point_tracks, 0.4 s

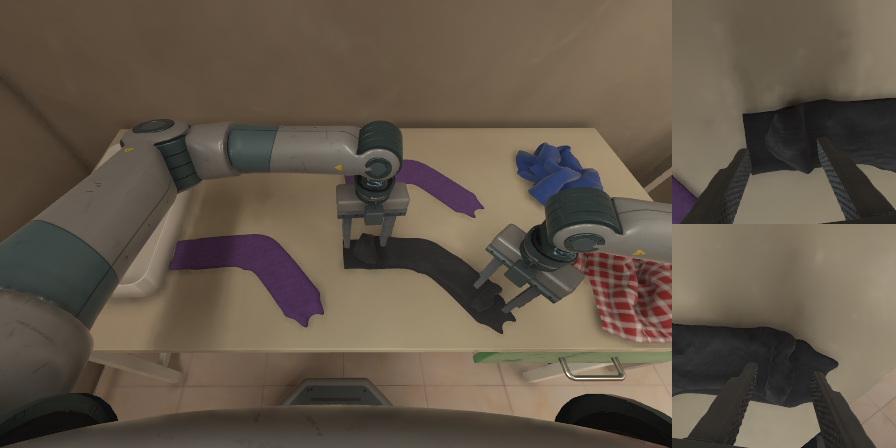R 327 144 602, 1 57 82, 62 64 -45, 56. L 66 37 660, 0 57 82, 100 -5 3, 70. Base. Head 0 55. Camera 1423, 0 -57 -82
0: (524.1, 266.3, 0.504)
1: (477.9, 279.3, 0.619)
2: (510.2, 307.0, 0.585)
10: (369.2, 206.3, 0.561)
11: (383.9, 238.2, 0.661)
12: (344.1, 240.2, 0.658)
base: (0.000, 0.000, 0.000)
head: (0.001, 0.959)

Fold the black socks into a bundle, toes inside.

0: (508.0, 248.0, 0.507)
1: (463.1, 265.2, 0.621)
2: (498.2, 290.1, 0.589)
10: (330.2, 183.2, 0.529)
11: (350.2, 220.8, 0.629)
12: (311.3, 222.3, 0.626)
head: (0.004, 0.958)
